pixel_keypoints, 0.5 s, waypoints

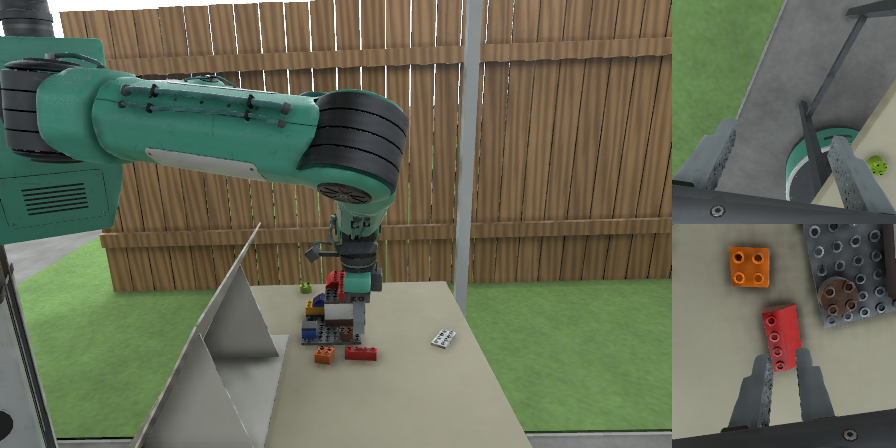R 47 198 888, 4 96 29, 11 -29 95, 19. L -7 -89 1366, 3 96 29, 23 27 -93, 73. Base. Camera 521, -4 -96 -29

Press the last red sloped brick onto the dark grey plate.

R521581507522670507523656507 L495397500 B500500500
